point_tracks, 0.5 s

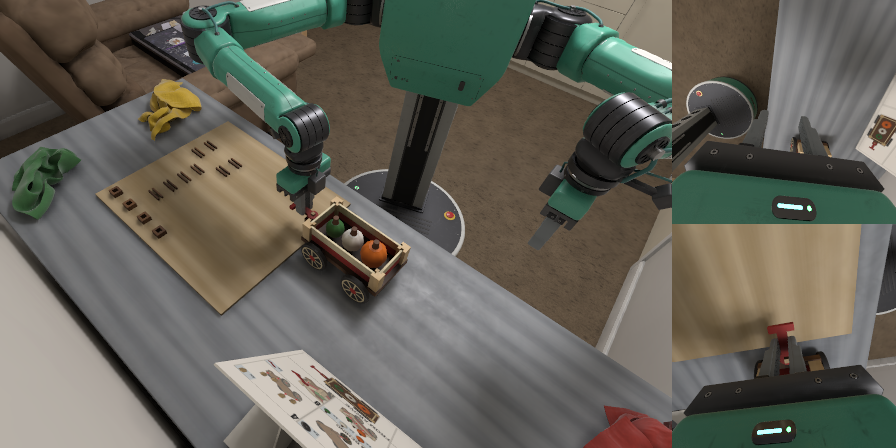R -69 -39 861, -6 63 77, 65 -56 51, 13. L 345 13 654, -8 63 78, -66 55 -51, 46. Camera 724, 6 -63 -78
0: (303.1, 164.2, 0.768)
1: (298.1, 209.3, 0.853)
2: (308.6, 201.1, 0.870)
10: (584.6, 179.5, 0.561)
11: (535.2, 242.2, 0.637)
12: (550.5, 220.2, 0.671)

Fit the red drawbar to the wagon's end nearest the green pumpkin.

0: (303.1, 165.6, 0.771)
1: (296.7, 211.7, 0.853)
2: (310.2, 201.1, 0.875)
10: (584.6, 179.7, 0.561)
11: (535.1, 242.4, 0.637)
12: (550.5, 220.4, 0.671)
